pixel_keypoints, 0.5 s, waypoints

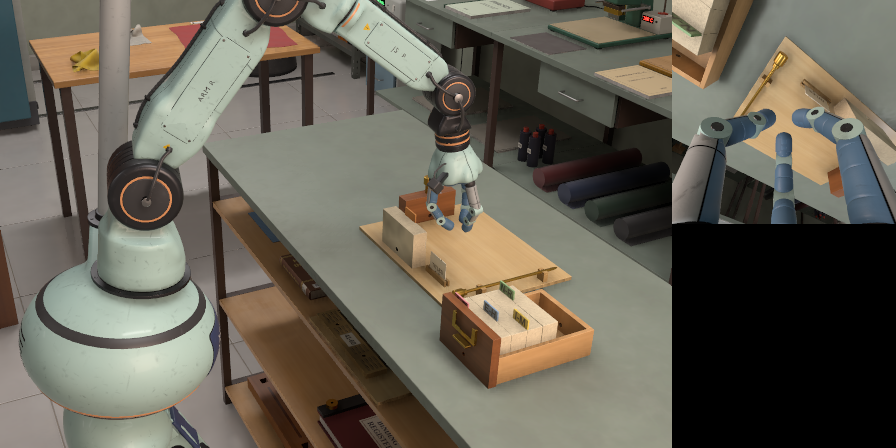R 223 -5 1609, 14 87 47, -53 -33 78, 20, tips 0 -18 146, 15 9 147, -16 9 147. Base. Camera 898, 0 -89 -47

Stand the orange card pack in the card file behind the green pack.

R595387528613474533595474522t500501500i499500500m500500500 B500500500
